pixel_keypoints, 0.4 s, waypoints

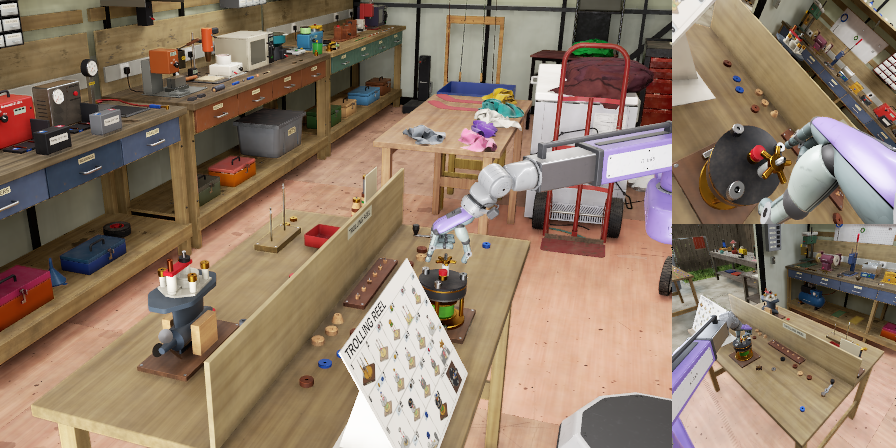R 277 86 1831, 0 93 36, -100 -1 5, 47, tips 15 2 122, 15 93 122, 6 36 87, -8 31 78, -18 32 70. Base. Camera 907, 0 -93 -36

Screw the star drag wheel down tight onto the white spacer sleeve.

R614476497622543497599542497t500500500i500500500m500500499r500500499l500500501 B500500500
